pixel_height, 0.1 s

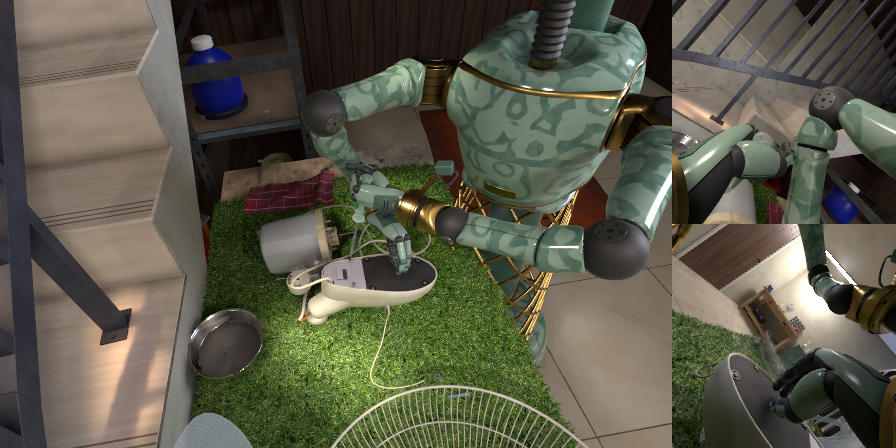R 64 639 508, 6 86 -50, 41 -48 -78, 7, tips 12 30 103, 18 50 105, 4 50 105. L -7 444 582, -33 -1 94, 94 9 33, 0, tips 30 -57 88, 15 -31 52, 4 -31 50. Camera 740, -7 71 71, 100 10 0

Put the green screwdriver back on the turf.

R398267095501500500520t501480503i500499500m500500500 L352169293504488499500t498496497i501496497m500497497
